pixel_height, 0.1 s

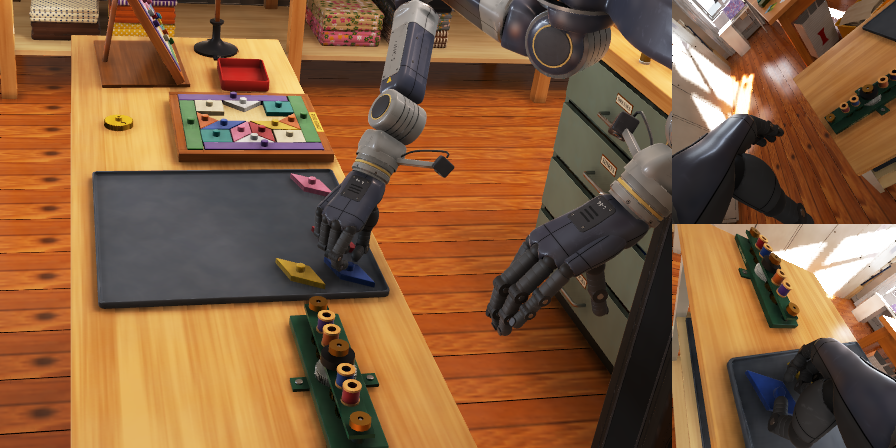R 99 806 1315, -4 100 -5, -54 -6 -84, 10, tips 18 29 106, 18 64 108, 6 44 74, -10 40 66, -21 40 59. L 282 576 889, 0 100 0, 97 0 23, 96, tips 15 12 123, 21 -106 124, 4 -106 125, -13 -107 122, -28 -104 102. Base. Camera 827, 5 49 87, 99 -10 0

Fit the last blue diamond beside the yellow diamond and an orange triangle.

R345270010500500500501t500499499i500501500m500500500l499500499 L548307251500500500500 B500500500
